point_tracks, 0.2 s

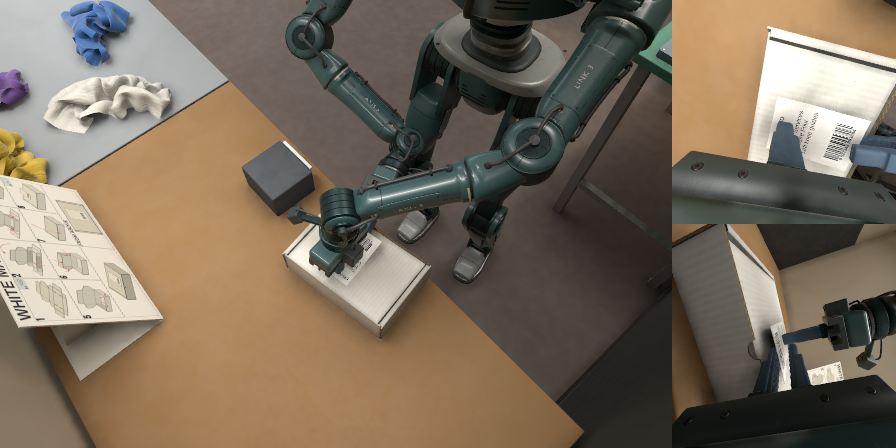R 57 12 1025, -44 86 -27, -16 -37 -92, 14. L 4 82 998, -1 49 87, 63 -67 39, 0. Base. Camera 1001, -7 -48 -88
0: (388.3, 179.1, 1.057)
1: (364.4, 232.2, 1.040)
2: (362.6, 226.1, 1.009)
10: (338.0, 236.1, 0.893)
11: (340.2, 261.6, 1.001)
12: (333.7, 268.9, 0.994)
base: (0.000, 0.000, 0.000)

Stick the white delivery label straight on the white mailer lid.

0: (390.2, 176.1, 1.056)
1: (366.4, 229.3, 1.041)
2: (364.5, 222.8, 1.008)
10: (338.2, 236.9, 0.895)
11: (340.3, 262.1, 1.003)
12: (333.8, 269.3, 0.995)
